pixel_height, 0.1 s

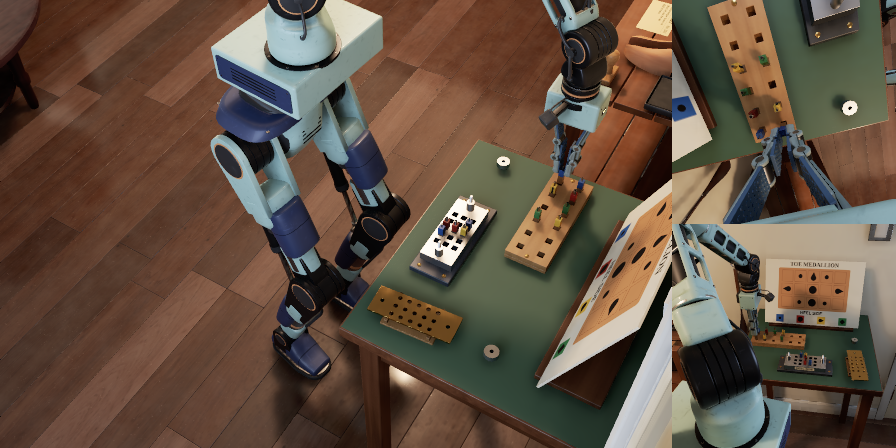R 361 1105 1056, 1 100 0, -84 1 55, 9. Base. Camera 1163, -5 76 64, 100 6 0

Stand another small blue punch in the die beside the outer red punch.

R563149098500500500491 B500500500
